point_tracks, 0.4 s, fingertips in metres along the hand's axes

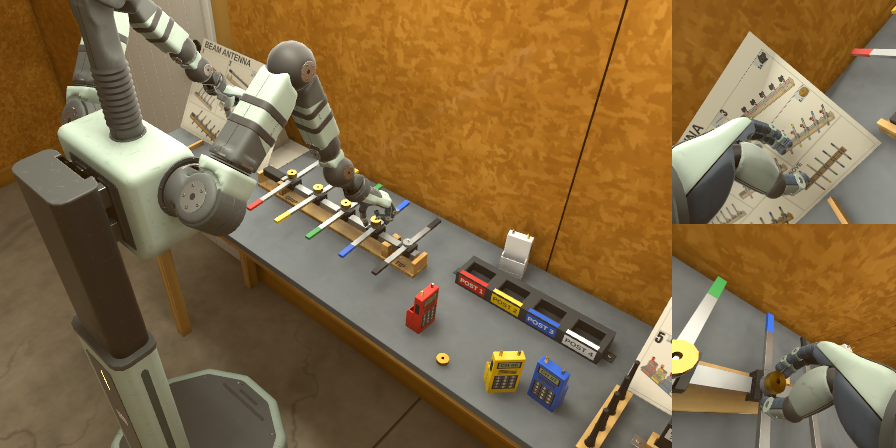R 98 -9 1460, 1 76 65, 96 -18 20, 36, tips 13 15 104, 20 64 106, 5 64 106, -8 34 55. L -282 -310 1706, 1 77 64, -68 48 -56, 37, tips 13 -14 104, 20 -64 106, 5 -64 105, -9 -34 56. Base. Camera 1031, -2 -76 -65
0: (376.4, 180.2, 1.382)
1: (363.9, 221.6, 1.455)
2: (385.6, 217.5, 1.466)
3 thumb: (0.013, 0.015, 0.104)
4 index: (0.020, 0.064, 0.106)
5 middle: (0.005, 0.064, 0.106)
6 ring: (-0.008, 0.034, 0.055)
10: (232.1, 77.0, 1.629)
11: (229.6, 119.2, 1.690)
12: (244.7, 111.8, 1.722)
13 thumb: (0.013, -0.014, 0.104)
14 index: (0.020, -0.064, 0.106)
15 middle: (0.005, -0.064, 0.105)
16 ring: (-0.009, -0.034, 0.056)
base: (0.000, 0.000, 0.000)

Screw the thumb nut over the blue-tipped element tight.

0: (378.3, 179.8, 1.382)
1: (370.9, 225.4, 1.443)
2: (382.5, 213.0, 1.478)
3 thumb: (0.013, 0.014, 0.104)
4 index: (0.020, 0.064, 0.105)
5 middle: (0.005, 0.064, 0.105)
6 ring: (-0.008, 0.034, 0.056)
10: (232.5, 77.0, 1.628)
11: (229.9, 119.2, 1.690)
12: (245.0, 111.9, 1.721)
13 thumb: (0.013, -0.015, 0.105)
15 middle: (0.005, -0.064, 0.106)
